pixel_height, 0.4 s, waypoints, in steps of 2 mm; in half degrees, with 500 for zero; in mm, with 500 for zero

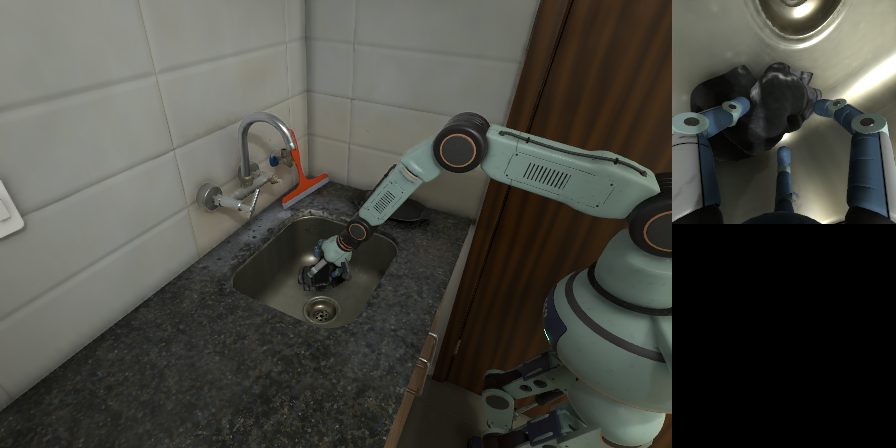R -30 779 887, -47 84 26, -87 -50 5, 79, tips 0 -51 146, 39 23 146, -40 23 147. Camera 1480, 1 57 82, 100 -2 0

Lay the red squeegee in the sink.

R330227424536470510496t500506500i500500500m500500500
